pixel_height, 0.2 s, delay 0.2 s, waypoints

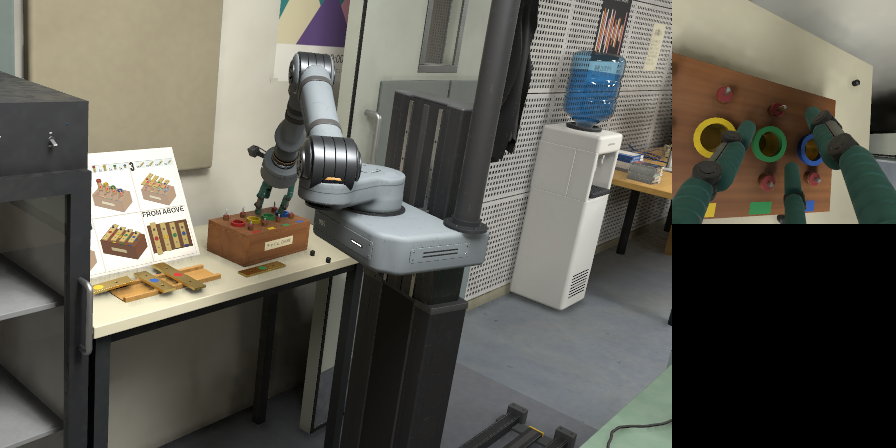R -122 561 1912, -17 80 58, -24 -60 76, 58. Base. Camera 690, 4 30 95, 99 -12 0

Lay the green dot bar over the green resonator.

R268203133499498501500 B500500500
